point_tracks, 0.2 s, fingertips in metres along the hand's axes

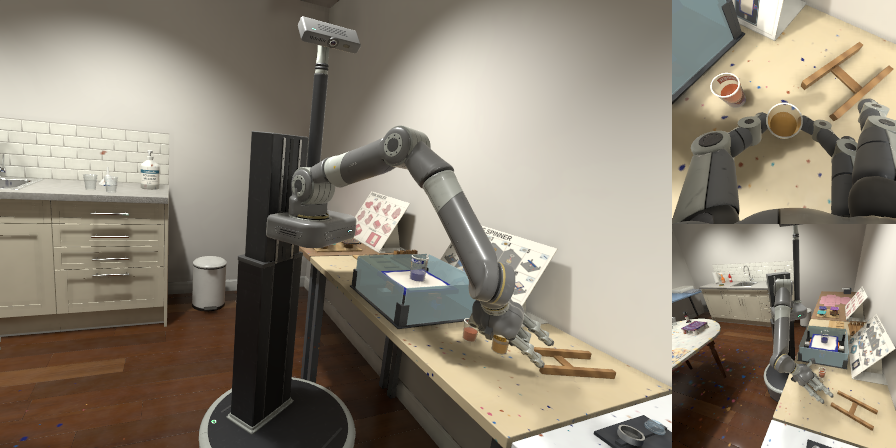R 433 295 987, 38 62 68, 78 18 -60, 35, tips 0 -31 175, 30 103 173, 0 28 178, -30 97 175. Base. Camera 516, 10 -97 -20
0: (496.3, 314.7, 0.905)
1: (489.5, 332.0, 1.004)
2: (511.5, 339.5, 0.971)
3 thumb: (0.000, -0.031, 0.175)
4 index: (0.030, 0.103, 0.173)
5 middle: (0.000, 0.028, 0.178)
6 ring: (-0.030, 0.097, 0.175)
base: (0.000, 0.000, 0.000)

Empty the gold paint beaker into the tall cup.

0: (498.8, 297.9, 0.899)
1: (494.5, 317.9, 0.993)
2: (510.6, 323.0, 0.969)
3 thumb: (0.000, -0.016, 0.172)
4 index: (0.030, 0.101, 0.174)
5 middle: (0.000, 0.006, 0.170)
6 ring: (-0.030, 0.094, 0.176)
